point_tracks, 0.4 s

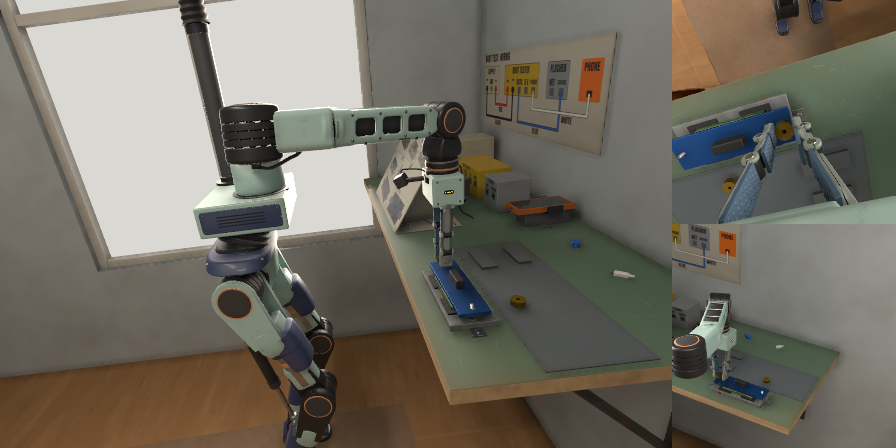R 230 63 806, 12 92 36, -1 -37 93, 26. Base. Camera 436, -12 -93 -36
0: (441.3, 199.5, 0.763)
1: (445.3, 257.1, 0.785)
2: (439.4, 247.8, 0.828)
base: (0.000, 0.000, 0.000)

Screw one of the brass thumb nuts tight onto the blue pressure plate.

0: (441.2, 199.7, 0.762)
1: (440.2, 256.9, 0.789)
2: (444.2, 248.3, 0.822)
